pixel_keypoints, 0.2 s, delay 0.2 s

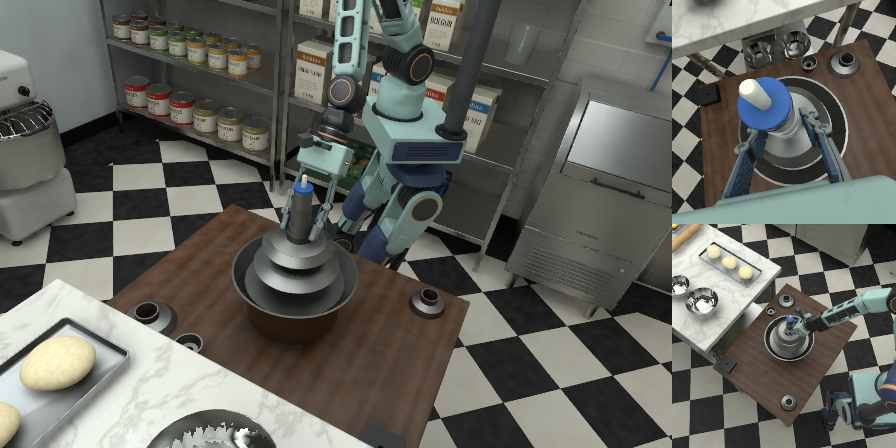R -72 2 981, -33 93 12, -89 -36 27, 54. Base. Camera 866, 12 -79 -60

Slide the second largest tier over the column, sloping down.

R484424506477512508453497504
